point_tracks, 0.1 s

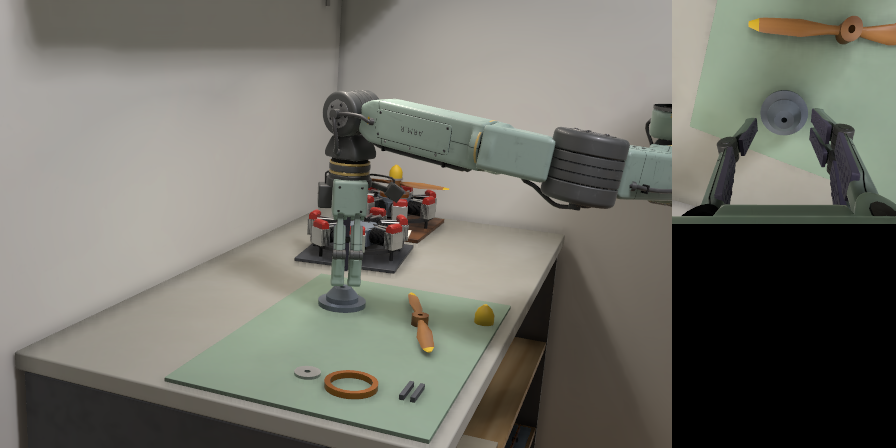R 13 70 1291, -5 97 24, 6 24 -97, 67. Base. Camera 442, 5 -97 -24
0: (347.3, 193.1, 1.262)
1: (341.4, 259.4, 1.333)
2: (345.2, 275.7, 1.249)
base: (0.000, 0.000, 0.000)

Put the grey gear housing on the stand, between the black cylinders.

0: (346.5, 207.0, 1.267)
1: (340.7, 272.3, 1.338)
2: (344.4, 289.4, 1.254)
